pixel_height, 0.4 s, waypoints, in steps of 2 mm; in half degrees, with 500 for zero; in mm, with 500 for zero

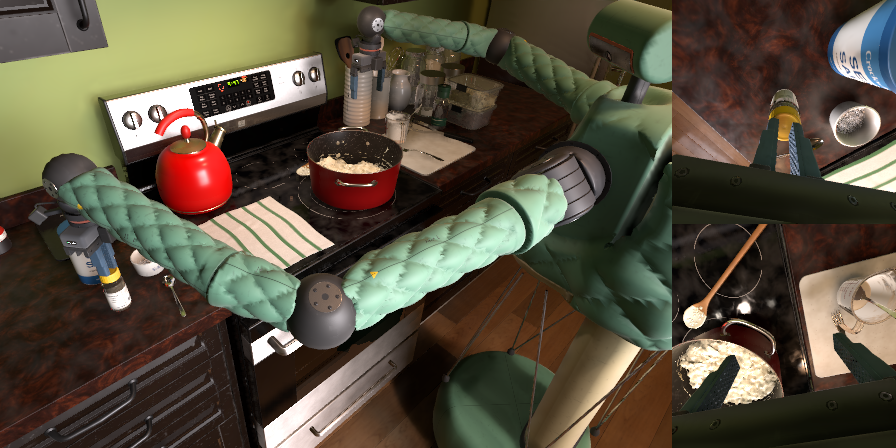R 113 473 1389, 0 100 0, 74 0 68, 110. L -458 598 655, 0 100 0, 14 0 99, 14. Camera 1628, 1 59 81, 100 -2 0

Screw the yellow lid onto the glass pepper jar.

R365091577500498500500 L107269509499502499500
